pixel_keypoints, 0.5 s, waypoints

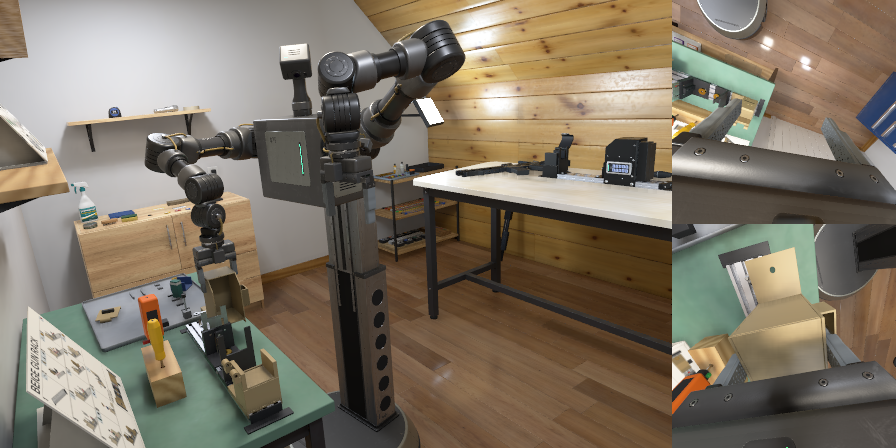R -342 176 1369, 9 96 27, 84 -21 50, 84. L 29 -22 982, 9 96 27, 67 14 -73, 110. Base. Camera 1527, -9 -96 -27

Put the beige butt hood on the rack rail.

R367536490358601493389587489 L508399500 B500500499
